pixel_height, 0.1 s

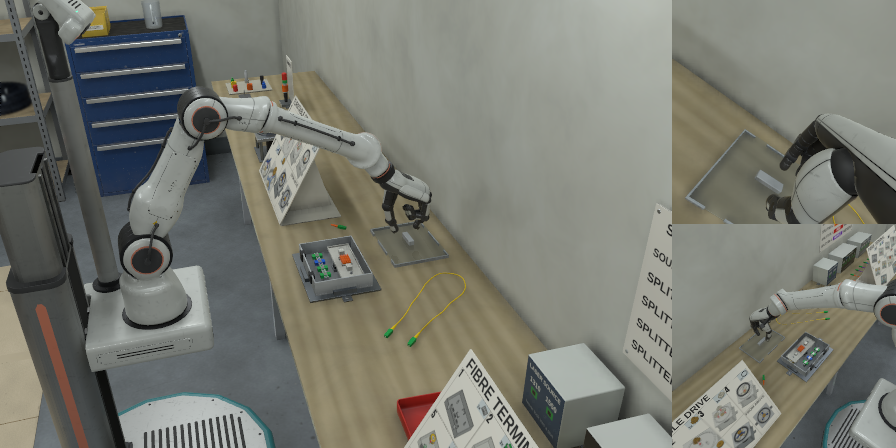R 163 884 1584, -2 100 5, 96 1 29, 24, tips 21 35 176, 22 99 178, 9 62 105, -14 57 94, -30 55 85. Base. Camera 952, -2 48 88, 100 4 0

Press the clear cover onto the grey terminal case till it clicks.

R405224066500501500499t500499500i500499500m500500500r500500500l500500500 B500500500
